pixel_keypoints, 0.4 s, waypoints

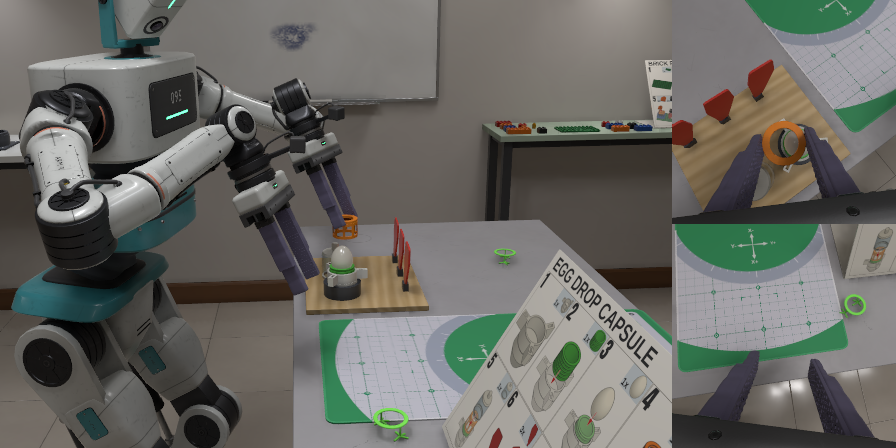R -50 85 1178, 43 89 17, -23 29 -93, 60. L 16 -13 1489, 40 91 10, -41 28 -87, 50. Base. Camera 589, -1 -96 -29

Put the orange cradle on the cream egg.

R434477500 L480422495497511497510499491 B500500500
